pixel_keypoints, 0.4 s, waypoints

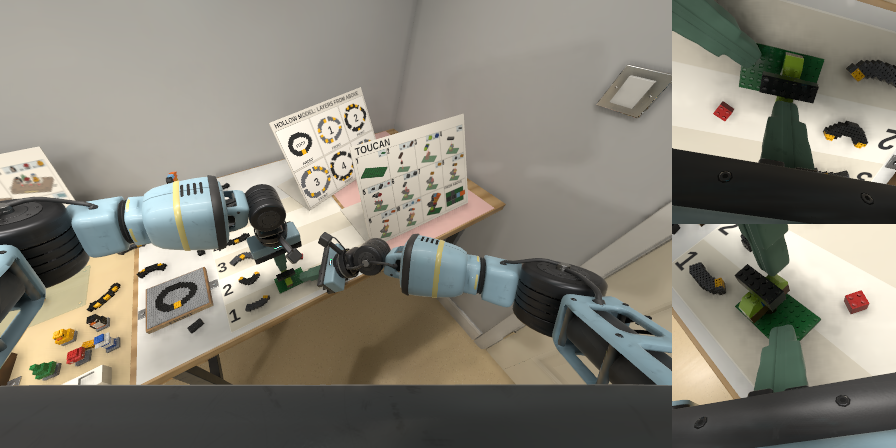R -83 141 638, -79 33 51, 12 -74 67, 0. L -142 107 619, -1 67 74, -88 35 -33, 0. Base. Head 0 48. Camera 587, 0 -67 -74

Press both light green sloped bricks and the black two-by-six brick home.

R504561506469583506469574506 L438521517441567512451560516 B500500500 E503500
